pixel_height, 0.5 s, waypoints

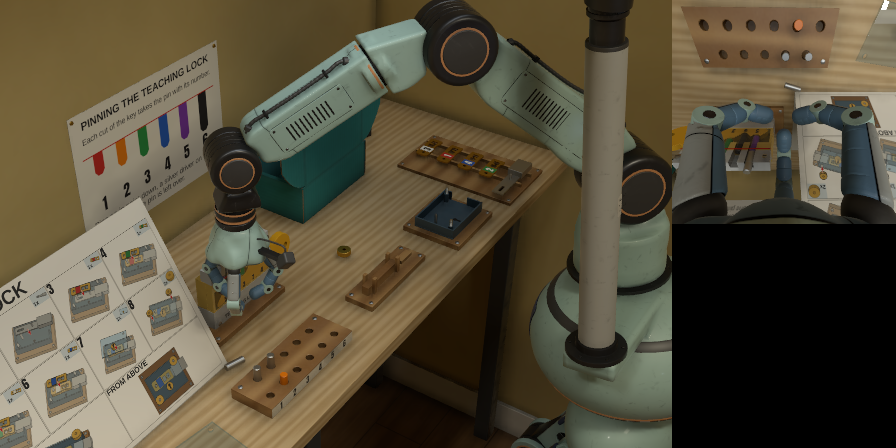R -145 978 1197, 0 100 -1, -90 -1 -44, 24, tips 0 -22 133, 16 9 133, -16 9 133. Base. Camera 1101, 0 57 82, 100 0 0

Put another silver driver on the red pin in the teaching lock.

R241350025500500500498t500502500i500500501m500500500 B500500500
